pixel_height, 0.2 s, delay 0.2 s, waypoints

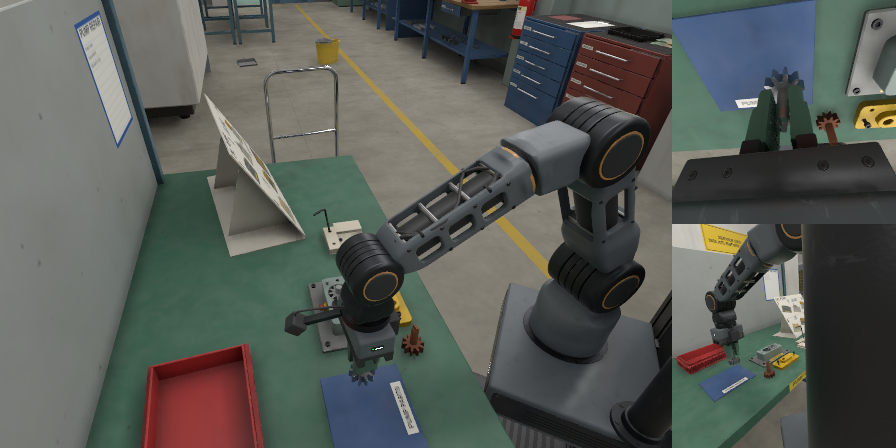R 39 538 383, -1 100 0, -29 0 96, 13. Base. Camera 633, 0 59 81, 100 1 0

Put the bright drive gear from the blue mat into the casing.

R350305113500499500487 B500500500
